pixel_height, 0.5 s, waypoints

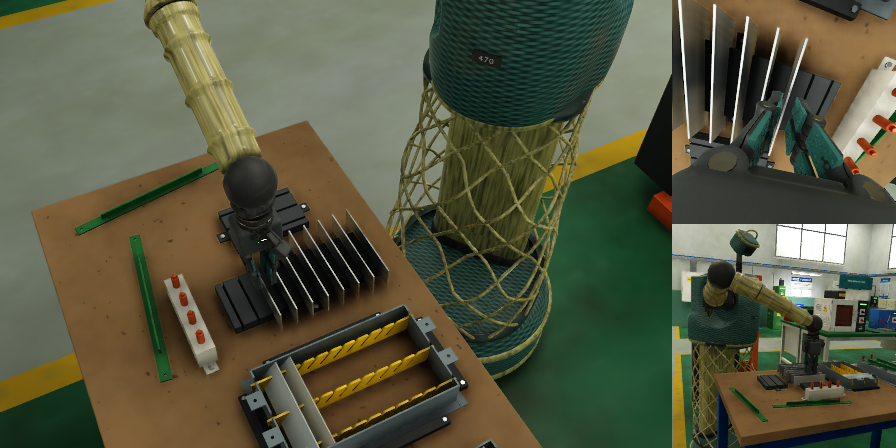R -137 1081 821, 0 100 -1, -89 -1 -45, 16. Base. Camera 1166, 0 76 65, 100 0 0

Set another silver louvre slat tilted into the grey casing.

R261277062501500500500 B500500500
